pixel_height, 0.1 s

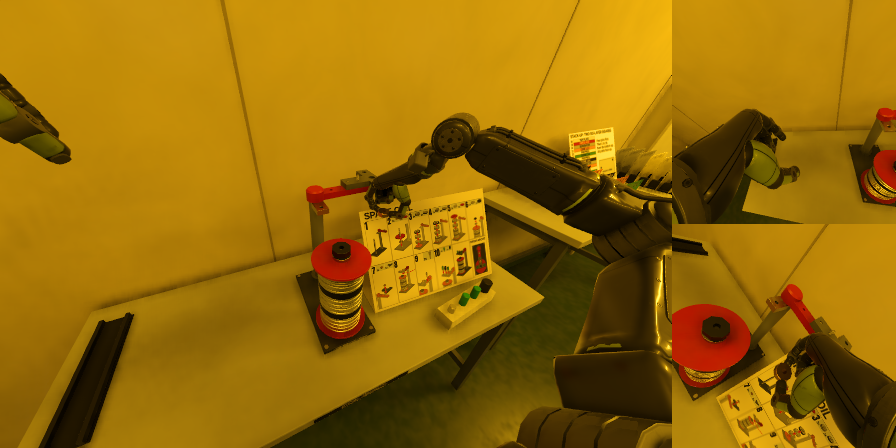R 117 284 462, 0 100 -1, -77 0 64, 11, tips 18 28 107, 18 64 108, 6 45 63, -10 43 56, -22 42 51. L -228 38 182, 19 93 32, 75 8 -66, 29, tips 15 -16 125, 15 -77 125, 6 -43 74, -10 -41 66, -21 -39 60. Base. Head -23 34. Camera 587, 0 56 83, 100 0 0

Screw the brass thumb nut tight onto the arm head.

R375194342501498500489t500507496i501493497m500500500r500500500l501500500 L039132549500500500501t500500500i500500500m500500500r500500500l500500499 B500500500
